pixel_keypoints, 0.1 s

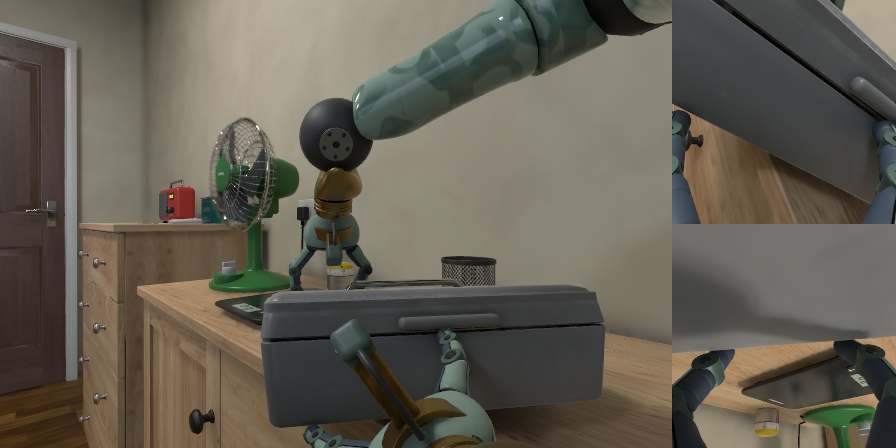R -8 76 410, -5 90 43, -99 0 -11, 50, tips 0 -31 97, 0 30 97. L 30 101 230, -14 7 99, 84 -53 15, 83, tips 0 51 95, 0 -51 96. Head -40 0. Camera 955, 0 -100 0

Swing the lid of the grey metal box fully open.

R497449501521599500463601501t500500500i500500500 L651902507610667503477813503t500501500i500503502
